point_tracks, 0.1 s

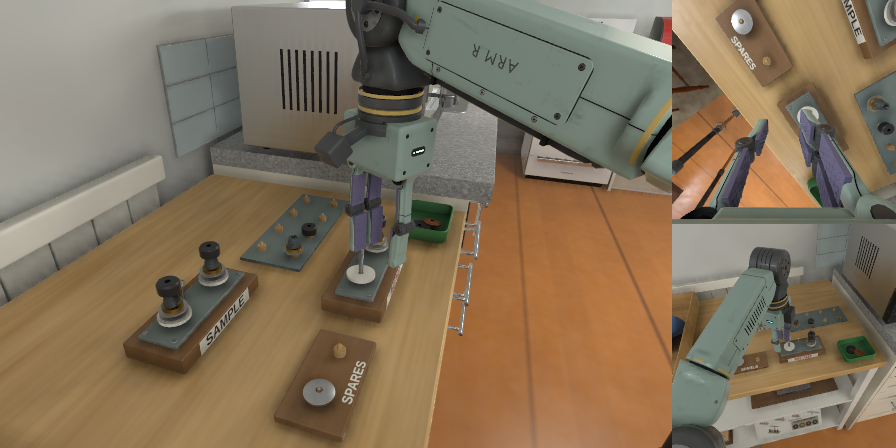R 52 20 501, 0 88 48, -62 -38 69, 40. Camera 369, 1 -88 -48
0: (386.6, 139.9, 0.443)
1: (398.8, 251.1, 0.480)
2: (363.1, 229.9, 0.521)

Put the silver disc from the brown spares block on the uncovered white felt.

0: (366.4, 164.3, 0.404)
1: (382.4, 282.6, 0.442)
2: (341.4, 258.7, 0.480)
